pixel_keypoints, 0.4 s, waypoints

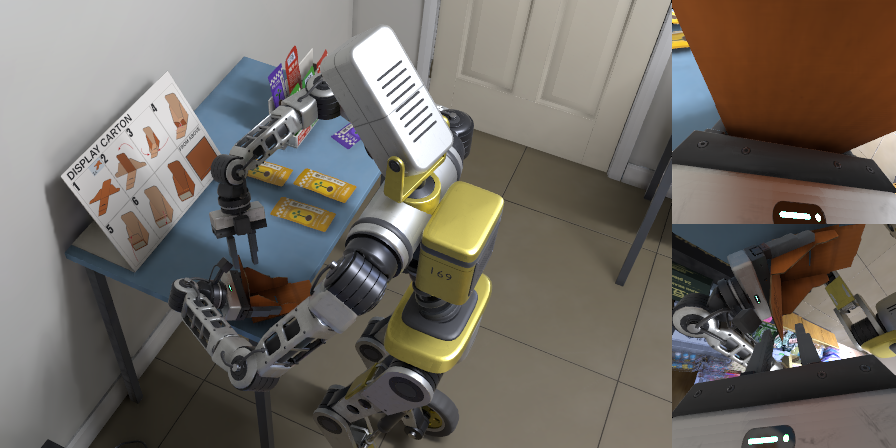R -198 80 1807, 12 92 37, 93 -23 29, 31. L -154 164 1927, 87 3 49, 32 72 -61, 83. Base. Camera 2363, 2 -66 -76

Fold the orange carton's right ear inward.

R436464524425539525440528537 L385605500440627501428580499 B500500500
